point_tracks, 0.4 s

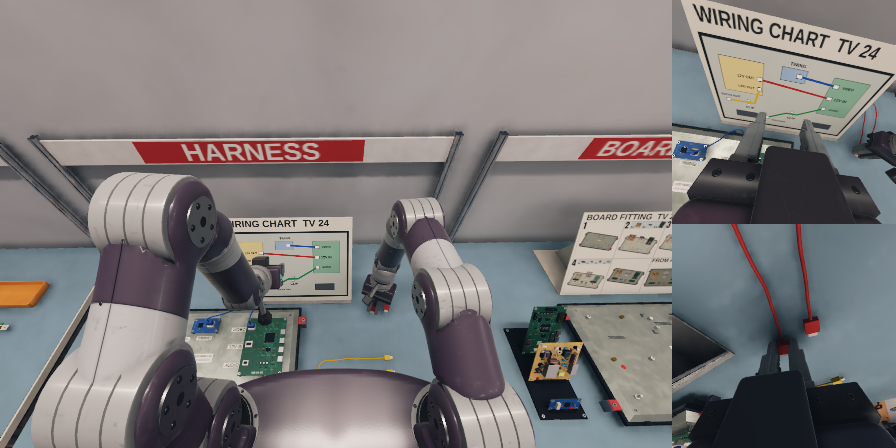R 125 279 920, -10 79 60, 91 31 -26, 17. L -176 121 743, -1 -2 100, 100 -1 1, 50. Base. Camera 899, 0 -65 -76
0: (379.6, 283.2, 0.847)
1: (367.4, 304.8, 0.924)
2: (377.9, 309.2, 0.915)
10: (257.4, 278.1, 0.623)
11: (282.5, 267.9, 0.743)
12: (256.5, 268.3, 0.742)
base: (0.000, 0.000, 0.000)

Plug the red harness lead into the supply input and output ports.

0: (371.2, 297.2, 0.814)
1: (360.0, 317.9, 0.892)
2: (365.1, 321.8, 0.884)
10: (257.4, 278.2, 0.622)
11: (282.5, 267.9, 0.743)
12: (256.4, 268.4, 0.742)
